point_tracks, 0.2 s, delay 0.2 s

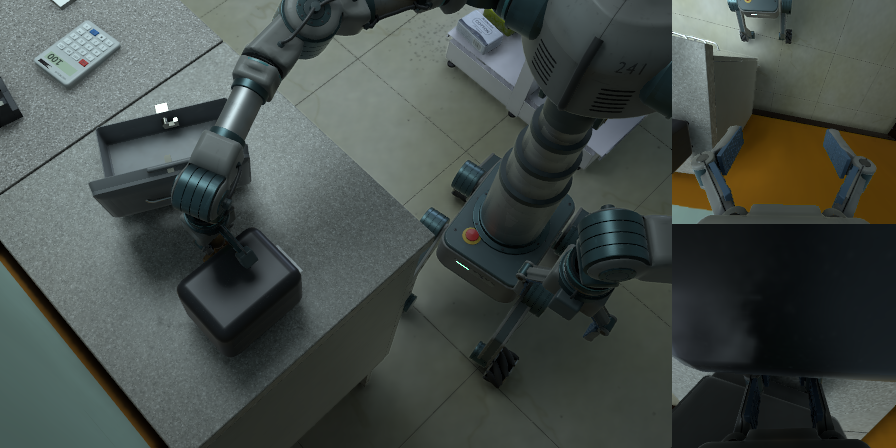R -206 24 1246, -6 31 95, -70 67 -27, 29. L 298 117 996, -2 43 90, 80 55 -24, 96. Base. Camera 1199, 2 -43 -90
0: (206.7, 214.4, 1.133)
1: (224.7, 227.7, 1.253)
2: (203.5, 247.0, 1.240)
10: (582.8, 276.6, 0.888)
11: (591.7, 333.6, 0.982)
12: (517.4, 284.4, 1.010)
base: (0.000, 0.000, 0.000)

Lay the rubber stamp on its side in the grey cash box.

0: (207.4, 213.5, 1.132)
1: (219.1, 232.5, 1.248)
2: (210.4, 240.4, 1.243)
10: (582.9, 276.8, 0.888)
11: (591.8, 333.8, 0.982)
12: (517.5, 284.6, 1.010)
